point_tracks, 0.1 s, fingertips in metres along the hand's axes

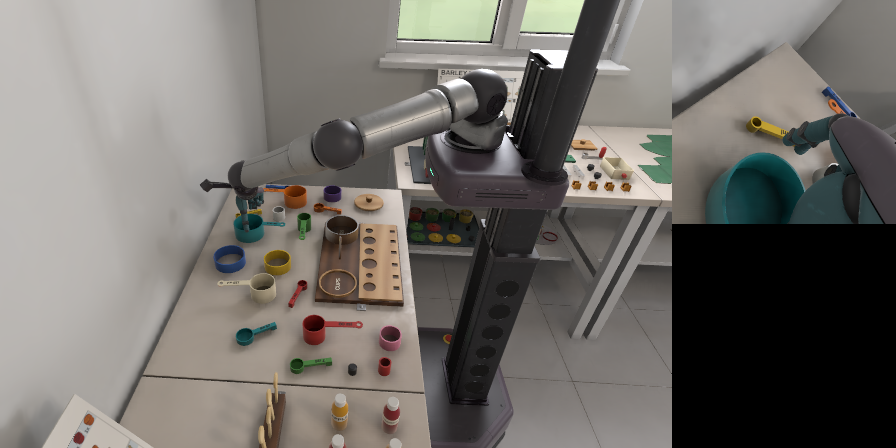R -271 -22 1341, -1 81 59, -13 -59 80, 96, tips 15 -12 123, 23 106 124, 6 106 125, -10 40 66, -21 39 60. Base. Camera 845, 2 -81 -59
0: (241.8, 181.9, 1.270)
1: (245.6, 227.0, 1.295)
2: (246.9, 205.2, 1.387)
3 thumb: (0.015, -0.012, 0.123)
4 index: (0.023, 0.106, 0.124)
5 middle: (0.006, 0.106, 0.125)
6 ring: (-0.010, 0.040, 0.066)
7 little: (-0.021, 0.039, 0.060)
base: (0.000, 0.000, 0.000)

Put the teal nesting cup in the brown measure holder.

0: (242.7, 186.2, 1.277)
1: (246.4, 231.0, 1.302)
2: (247.7, 209.0, 1.395)
5 middle: (0.005, 0.106, 0.125)
6 ring: (-0.010, 0.041, 0.066)
